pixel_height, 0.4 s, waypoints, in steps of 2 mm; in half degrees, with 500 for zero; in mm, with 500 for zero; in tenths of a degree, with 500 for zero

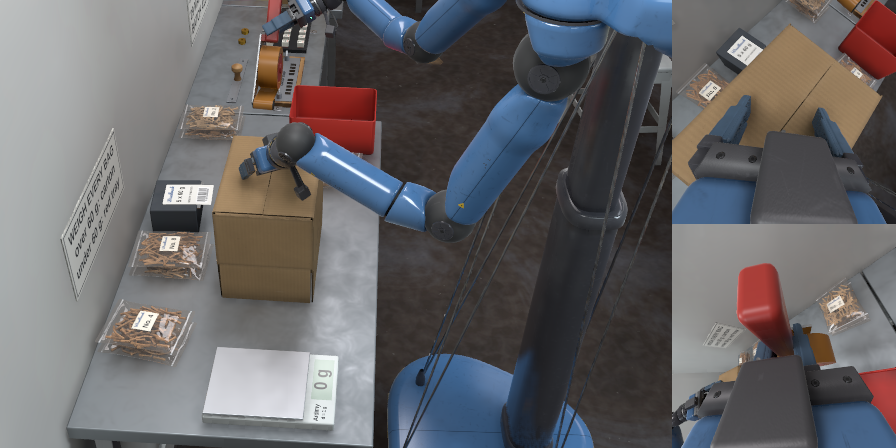R -148 990 1941, -86 43 -28, 7 64 77, 26. L -127 1050 1437, -31 71 63, 89 0 45, 90. Base. Camera 2112, 1 64 77, 100 -2 0

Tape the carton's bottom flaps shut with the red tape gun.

R268029561499500500474 L259159529499496499500 B483523503
